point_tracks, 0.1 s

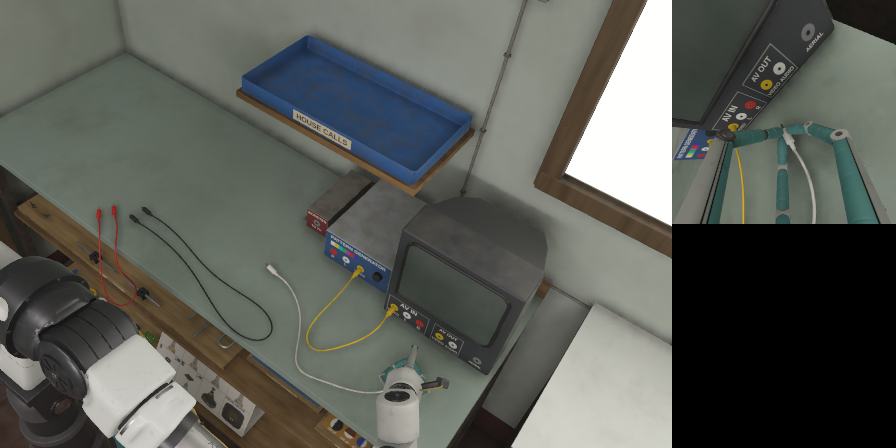R 168 314 1442, 19 -12 97, -25 95 16, 7, tips 0 -8 198, 11 4 199, -10 3 199. Base. Camera 1283, 8 -66 -74
0: (404.4, 380.2, 1.325)
1: (410.3, 355.7, 1.439)
2: (407.1, 366.6, 1.444)
3: (0.000, -0.008, 0.198)
4: (0.011, 0.004, 0.199)
5: (-0.010, 0.003, 0.199)
base: (0.000, 0.000, 0.000)

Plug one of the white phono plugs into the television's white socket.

0: (402.5, 369.4, 1.341)
1: (405.8, 346.8, 1.457)
2: (403.7, 354.9, 1.460)
3: (0.000, -0.007, 0.198)
4: (0.004, 0.002, 0.196)
5: (-0.003, 0.002, 0.197)
